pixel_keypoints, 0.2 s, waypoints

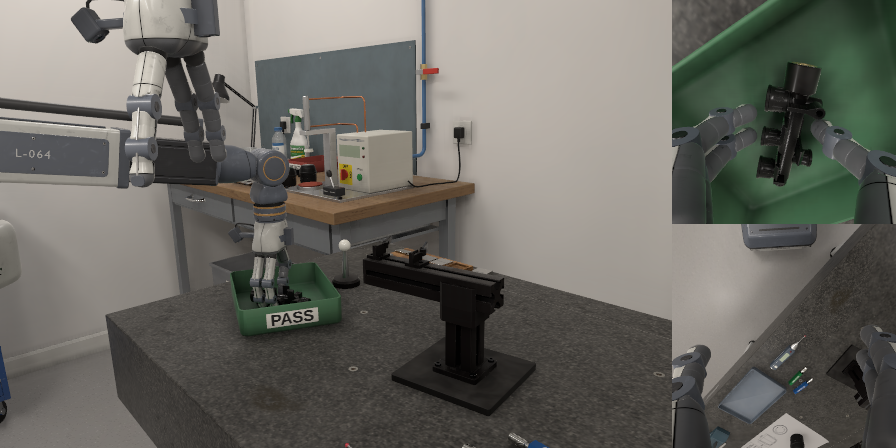R -142 -62 501, 4 97 24, 12 -24 96, 126, tips 0 -75 146, 12 74 147, -12 74 147. L -115 134 1051, 4 97 24, 30 -24 93, 47, tips 0 33 145, 12 -31 146, -12 -32 146. Camera 404, -4 -97 -24

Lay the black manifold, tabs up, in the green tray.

R328188500307414500371384500 L435513500447594504431614496t500504500i500496500m500496500
